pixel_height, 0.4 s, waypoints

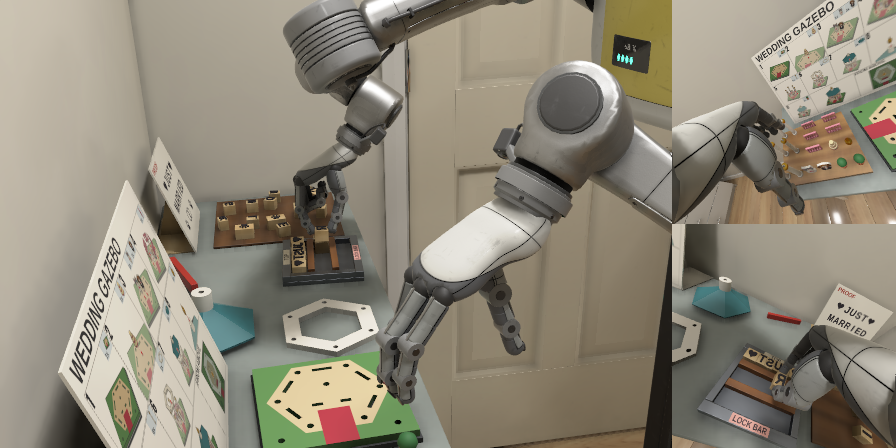R -53 529 1226, 0 98 -18, -100 0 -2, 10, tips 16 32 134, 17 67 135, 7 49 68, -11 46 60. L 85 379 574, 0 100 0, 91 0 41, 104, tips 9 10 133, 25 -112 135, 6 -113 135, -11 -113 131. Base. Camera 596, -2 39 92, 100 5 0

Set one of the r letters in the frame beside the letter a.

R319226066500500500490t500511497i502489497m500500500r500500500 L452355218 B500500500
